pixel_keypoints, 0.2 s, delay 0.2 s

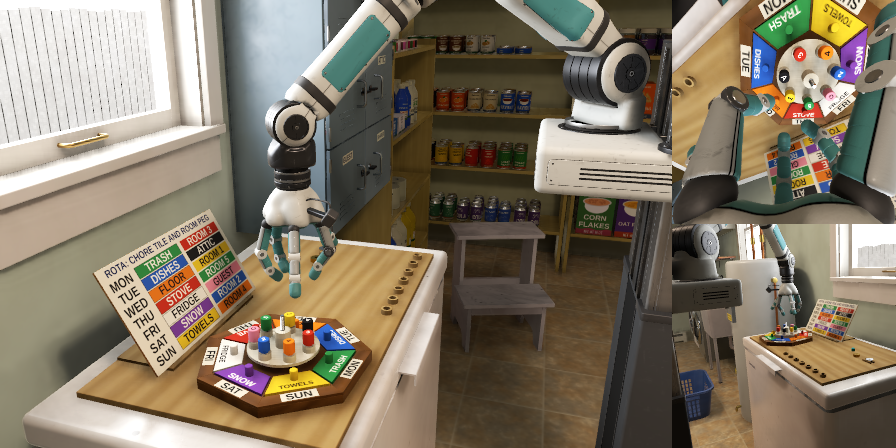R -69 79 1015, 1 95 32, -97 -7 24, 46, tips 0 -31 147, 113 -37 129, 18 25 147, -18 25 147, -112 -36 129. Base. Camera 568, -1 -95 -32

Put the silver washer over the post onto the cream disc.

R466457599486551595450545596t500500500i500500500m500500500r500500500l499499500 B500500500
